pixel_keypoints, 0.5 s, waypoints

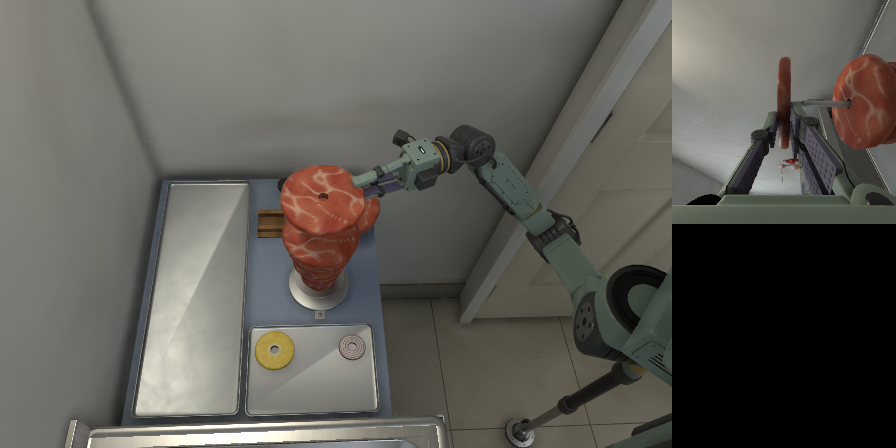R 45 -71 953, -89 34 -30, -7 55 83, 15. Base. Camera 1089, 4 -54 -84

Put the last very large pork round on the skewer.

R575431534523453537521466532 B500500500
